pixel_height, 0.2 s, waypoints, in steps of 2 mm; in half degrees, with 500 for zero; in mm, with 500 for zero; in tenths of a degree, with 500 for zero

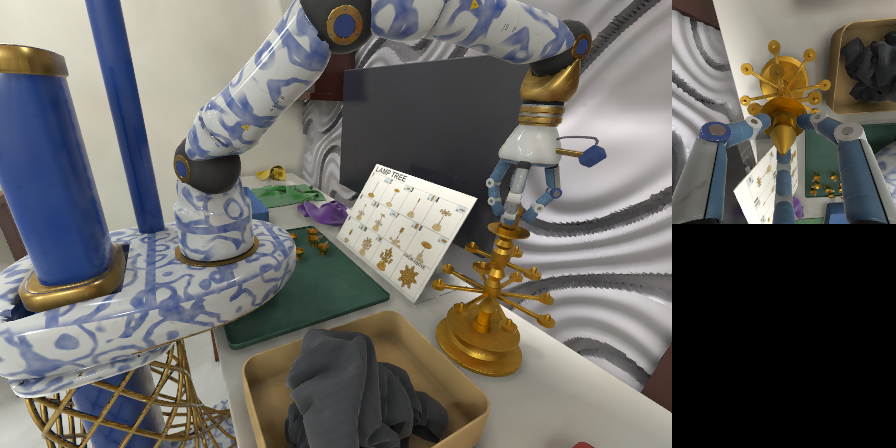R 319 176 498, 0 100 0, -99 0 12, 36, tips 0 -26 146, 22 13 146, -23 13 146. Base. Camera 1255, 1 39 92, 100 -4 0

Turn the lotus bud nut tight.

R512212539500495500501t500499500i500500500m500500500 B500500500
